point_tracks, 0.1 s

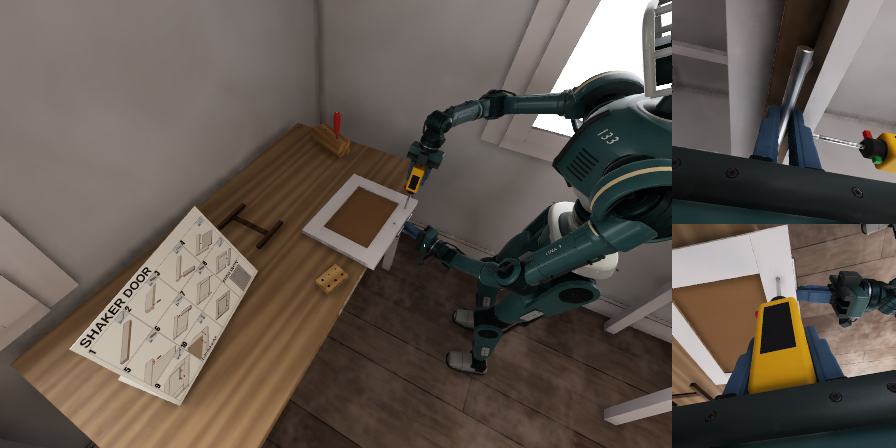R 281 -158 1124, -19 76 63, 87 43 -25, 42. L 271 7 1240, -70 -57 43, 5 -64 -77, 11. Base. Camera 1719, 2 -66 -75
0: (427.5, 147.4, 1.049)
1: (406.7, 174.8, 1.131)
2: (423.0, 181.7, 1.116)
10: (430.4, 243.3, 1.189)
11: (405.7, 222.3, 1.228)
12: (404.0, 227.4, 1.252)
base: (0.000, 0.000, 0.000)

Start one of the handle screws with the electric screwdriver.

0: (425.9, 151.5, 1.063)
1: (408.6, 179.9, 1.144)
2: (422.4, 185.0, 1.128)
10: (429.6, 243.6, 1.191)
11: (404.6, 223.5, 1.234)
12: (403.5, 226.9, 1.250)
